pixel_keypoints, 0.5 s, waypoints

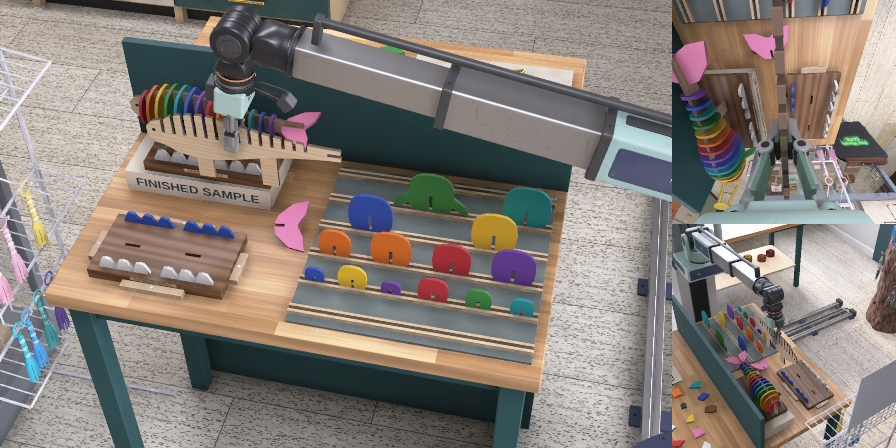R -179 -144 1793, -10 68 72, -25 69 -68, 6. Base. Camera 1384, -4 -71 -70

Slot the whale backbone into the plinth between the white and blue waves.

R321367510324437508321448510 B500500500
